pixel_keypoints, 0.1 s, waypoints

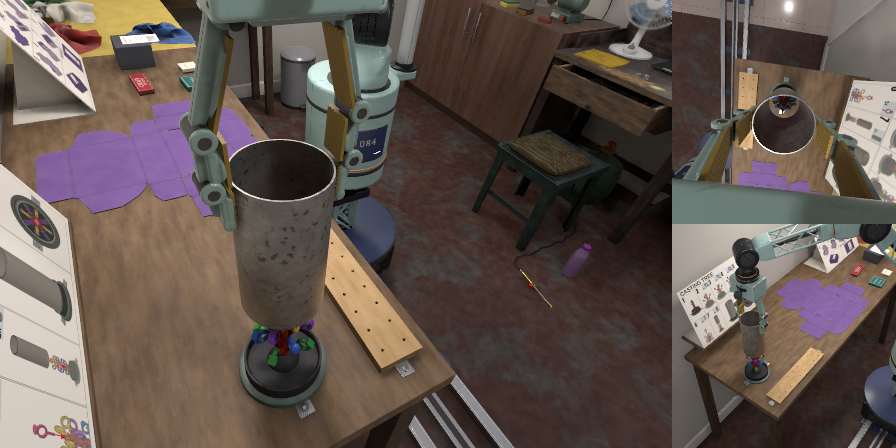R -52 -34 388, -9 73 68, -87 28 -41, 100. Base. Camera 579, 8 -74 -67

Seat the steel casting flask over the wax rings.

R444314572493461546393503562 B500500500
